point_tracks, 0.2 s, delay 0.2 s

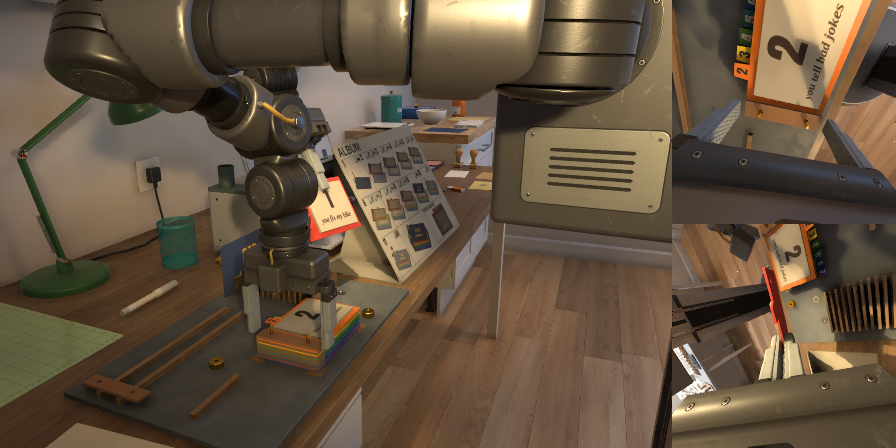R -29 -66 911, 42 90 -10, -71 39 58, 5. L -66 151 755, 2 96 29, 90 11 -42, 110. Base. Camera 422, -2 -96 -29
0: (289.9, 122.6, 0.923)
1: (323.3, 181.2, 0.903)
2: (313.4, 187.5, 0.918)
10: (284.4, 249.9, 0.719)
11: (329.8, 338.5, 0.727)
12: (250.8, 321.0, 0.782)
base: (0.000, 0.000, 0.000)

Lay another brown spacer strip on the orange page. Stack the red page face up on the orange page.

0: (285.1, 134.1, 0.920)
1: (325.4, 183.2, 0.878)
2: (318.9, 190.9, 0.890)
10: (279.7, 185.7, 0.691)
11: (323.7, 280.8, 0.692)
12: (249.0, 262.6, 0.761)
